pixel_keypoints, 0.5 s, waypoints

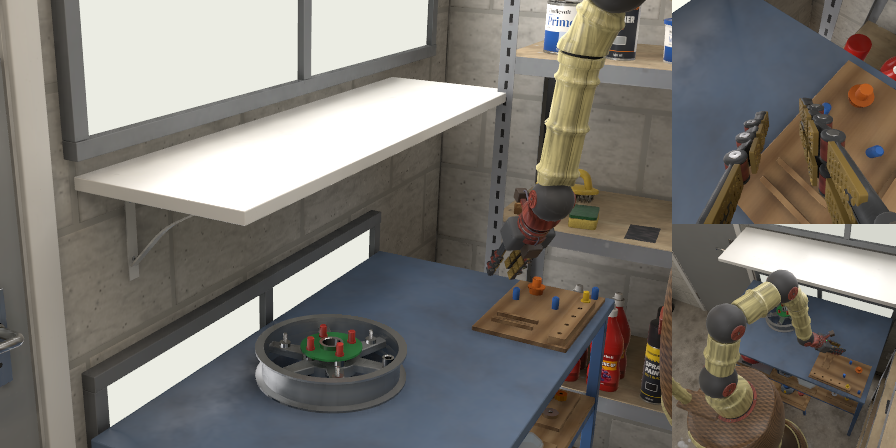R 355 92 1948, -18 50 85, 97 -5 24, 33. Base. Camera 819, 2 -95 -32

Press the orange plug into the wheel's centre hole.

R715517545687556546710555542 B500500500
